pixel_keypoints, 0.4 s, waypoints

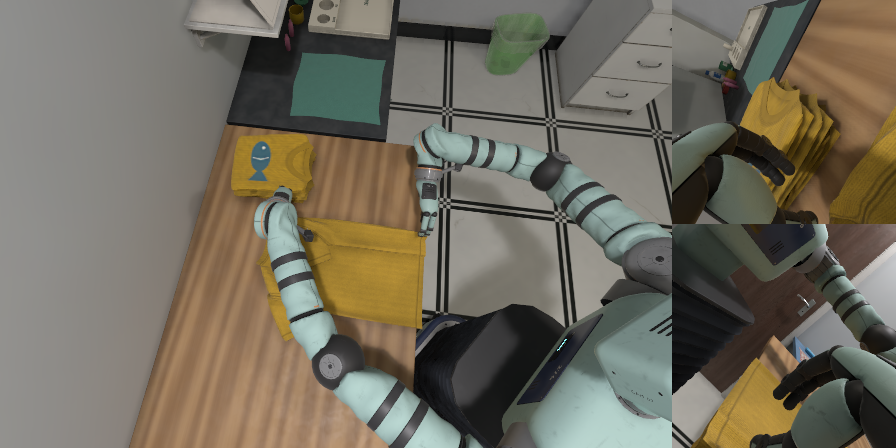R 219 5 875, -5 71 71, -12 70 -71, 34, tips 13 16 104, 18 63 105, 3 63 105. L -141 -38 892, -27 31 91, -13 93 -35, 34, tips 13 -16 104, 18 -63 105, 4 -63 105. Base. Camera 901, 0 -36 -93

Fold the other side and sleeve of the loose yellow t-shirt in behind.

R595523403582542432581578436t500497500i500503500m500503500 L439530385439572400444534406t500503500i500497500m500497500 B500500500
